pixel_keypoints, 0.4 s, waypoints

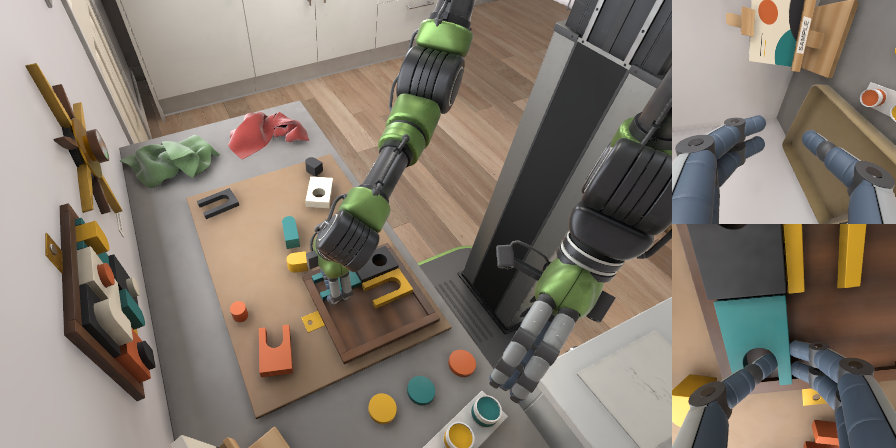R -6 132 849, 3 68 73, 42 65 -63, 11, tips 0 -15 145, 12 13 146, -12 13 147. L 191 169 459, -55 83 -4, 34 27 90, 36, tips 0 27 145, 12 -26 147, -12 -26 147. Base. Camera 1542, -1 -65 -76

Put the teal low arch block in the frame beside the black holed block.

R494514466492565470500586464t500498500i500503500m500505500 L730591500672726504673731495t500500500i500500500m500500500 B500500500
